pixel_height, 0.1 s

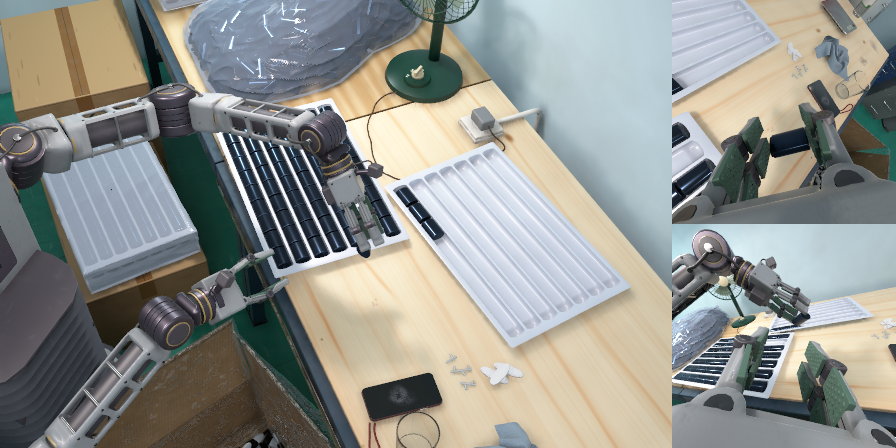R -115 1227 892, 73 23 65, 47 52 -71, 50. L 84 1253 1007, 43 76 -50, -6 -53 -85, 50. Camera 1432, 1 77 64, 100 -1 0

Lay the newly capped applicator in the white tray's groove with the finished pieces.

R254278212500499500500 L389234166518478486497
